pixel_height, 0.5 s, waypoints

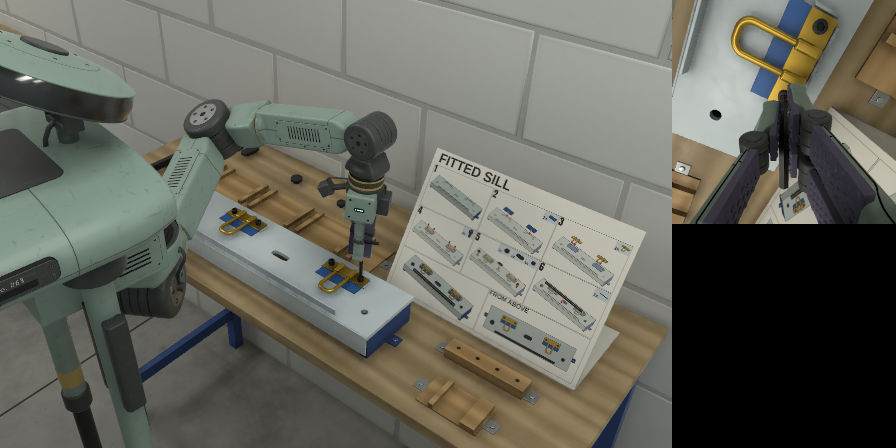R 48 838 1077, -5 100 1, 25 1 97, 5. Base. Camera 976, 0 59 81, 100 -1 0

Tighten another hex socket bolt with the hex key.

R358246148500504500495 B500500500
